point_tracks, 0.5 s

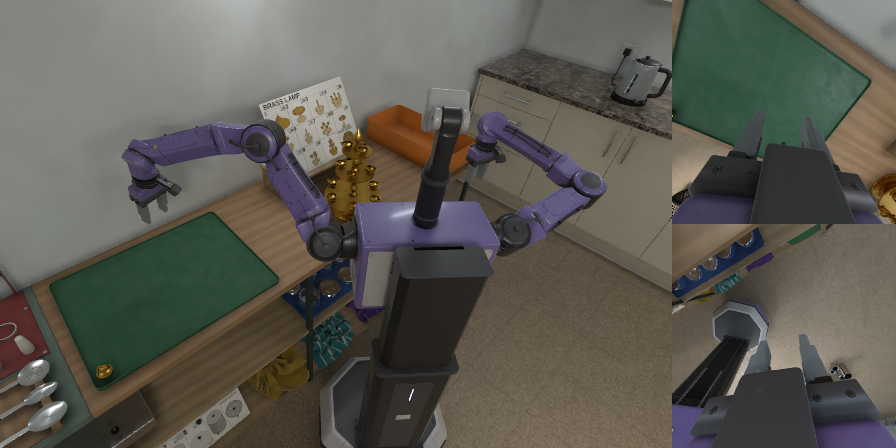R 496 -167 1420, -4 75 66, 88 -29 38, 42. L -537 -33 1173, -17 67 72, 49 -58 66, 53. Base. Camera 1832, 4 -74 -67
0: (483.0, 147.2, 1.340)
1: (466.9, 178.6, 1.408)
2: (479.7, 174.3, 1.432)
10: (146.6, 181.3, 1.086)
11: (163.1, 205.1, 1.197)
12: (143.8, 218.8, 1.149)
base: (0.000, 0.000, 0.000)

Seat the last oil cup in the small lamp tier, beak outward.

0: (483.1, 147.2, 1.341)
1: (466.9, 178.6, 1.408)
2: (479.8, 174.3, 1.432)
10: (117.3, 234.9, 1.018)
11: (135.8, 254.6, 1.128)
12: (114.8, 271.7, 1.079)
